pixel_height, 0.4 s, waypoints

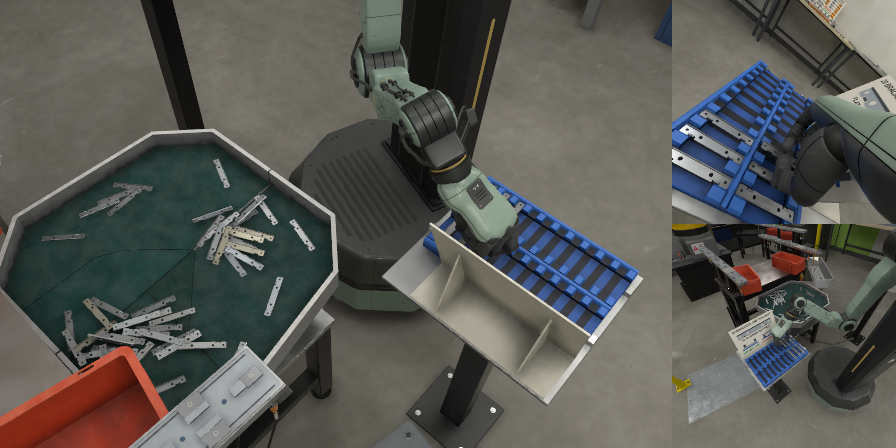R 239 909 601, 3 100 -2, 71 -4 -70, 0, tips 22 42 129, 25 68 130, 8 54 75, -13 52 67. Base. Camera 1010, -1 81 58, 100 1 0

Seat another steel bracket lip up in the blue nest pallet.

R479249088499502500500t501505497i501496498m500499501r500500500 B500500500
